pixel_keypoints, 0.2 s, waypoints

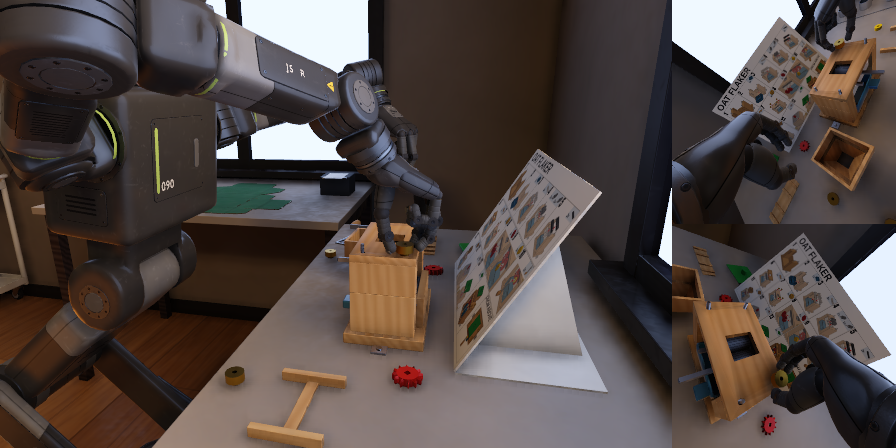R 101 27 657, 2 96 27, 92 -12 37, 29, tips 14 25 124, 24 69 126, 7 69 126, -10 41 64, -22 40 58. L 124 -119 962, 2 96 28, -68 -19 71, 26, tips 15 -26 124, 24 -67 125, 6 -67 125, -10 -40 66, -22 -39 59. Base. Camera 377, -2 -96 -28

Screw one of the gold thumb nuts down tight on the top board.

R569406499557532492577521508t500500499i500500500m500500500r500500502l501500501 L556332500547415502565419498t500500500i500501500m500500500r500500500l500500500 B500500500
